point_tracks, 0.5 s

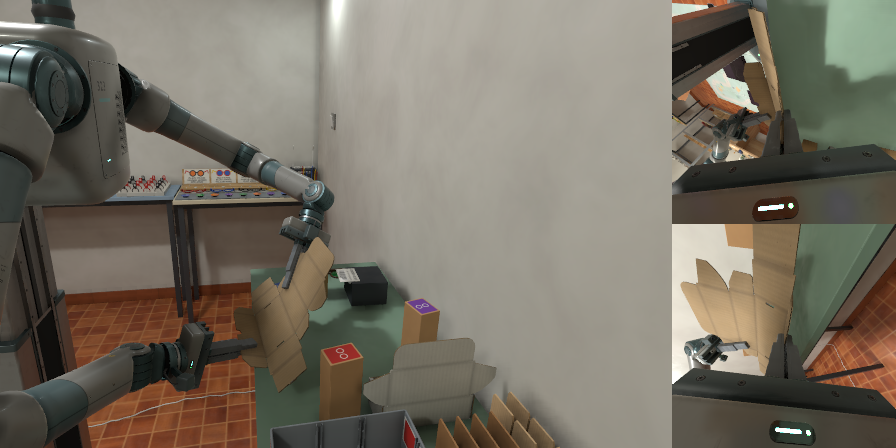R -195 275 934, 68 7 73, -32 93 21, 2. L -121 156 1061, -28 90 -33, 81 41 42, 2. Base. Camera 619, 3 -95 -31
0: (199.8, 353.7, 0.846)
1: (249.9, 340.7, 0.932)
2: (247.2, 349.2, 0.936)
10: (302.1, 241.1, 1.101)
11: (291.4, 285.4, 1.066)
12: (284.0, 282.4, 1.056)
base: (0.000, 0.000, 0.000)

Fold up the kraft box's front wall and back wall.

0: (208.8, 336.3, 0.856)
1: (252.4, 339.0, 0.948)
2: (247.3, 345.8, 0.949)
10: (298.5, 246.4, 1.113)
11: (293.2, 291.6, 1.085)
12: (286.0, 290.0, 1.078)
